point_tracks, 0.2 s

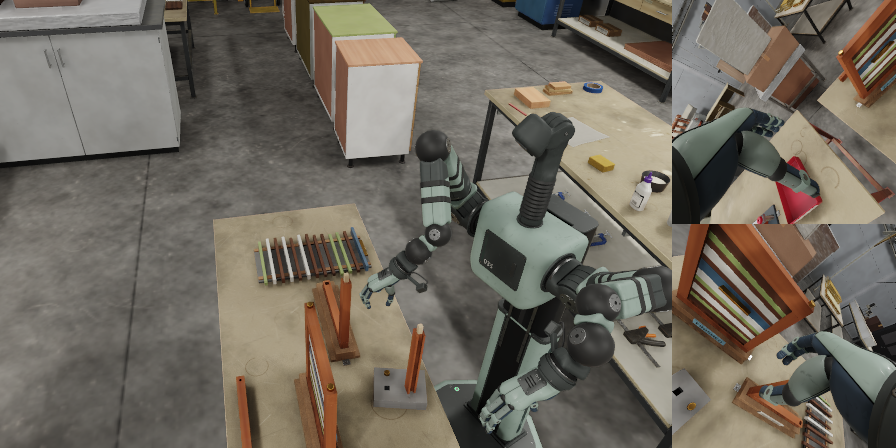R 118 221 1482, -2 79 61, -100 3 -8, 42, tips 13 12 105, 20 66 105, 6 67 105, -9 34 55. L 312 340 956, -1 80 61, 97 -13 19, 81, tips 13 10 103, 18 -89 104, 3 -89 105, -11 -90 102. Base. Camera 1422, 2 -79 -61
0: (380.3, 270.6, 1.408)
1: (388.1, 301.8, 1.484)
2: (366.1, 302.8, 1.479)
3: (0.013, 0.012, 0.105)
4: (0.020, 0.066, 0.105)
5: (0.006, 0.067, 0.105)
6: (-0.009, 0.034, 0.055)
10: (523.4, 369.8, 0.883)
11: (533.5, 406.1, 0.966)
12: (482.6, 417.1, 0.947)
13: (0.013, 0.010, 0.103)
14: (0.018, -0.089, 0.104)
15: (0.003, -0.089, 0.105)
16: (-0.011, -0.090, 0.102)
base: (0.000, 0.000, 0.000)

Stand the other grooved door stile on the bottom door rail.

0: (398.0, 276.2, 1.381)
1: (405.4, 307.6, 1.456)
2: (383.1, 309.2, 1.450)
10: (522.8, 371.0, 0.883)
11: (533.0, 407.1, 0.965)
12: (482.1, 418.1, 0.946)
